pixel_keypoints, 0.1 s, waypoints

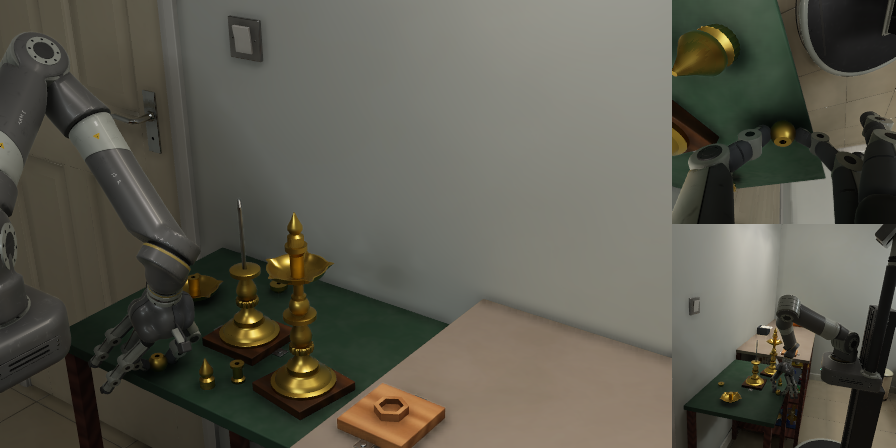R -327 246 1849, -19 71 68, -87 21 -45, 29, tips 0 -29 175, 30 105 171, 0 24 177, -30 107 170. Base. Camera 1002, -3 -91 -41

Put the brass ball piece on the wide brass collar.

R325628498330688496312696500t500516495i500493504m500475490r500491505 B500500500
